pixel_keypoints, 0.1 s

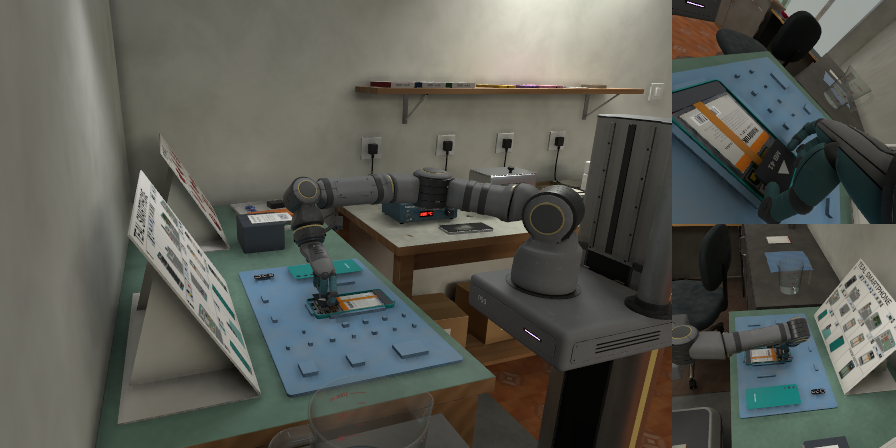R -22 151 958, 1 95 32, 32 30 -90, 30, tips 13 10 91, 13 69 92, 6 37 56. Base. Camera 452, 1 -95 -30

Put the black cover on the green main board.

R488527508486605500492617514t500503499i500496499m500500501 B500500500
